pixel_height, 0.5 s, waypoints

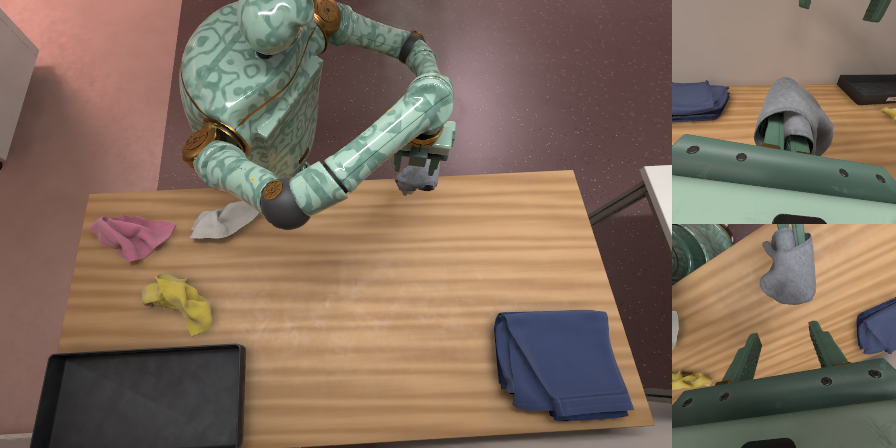R 166 709 406, 8 100 -1, 98 -8 -18, 60. L 223 812 457, -13 18 -98, -98 16 16, 3. Base. Camera 1108, 0 93 36, 100 0 0

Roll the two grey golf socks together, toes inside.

L421170299502506503497 B500500500
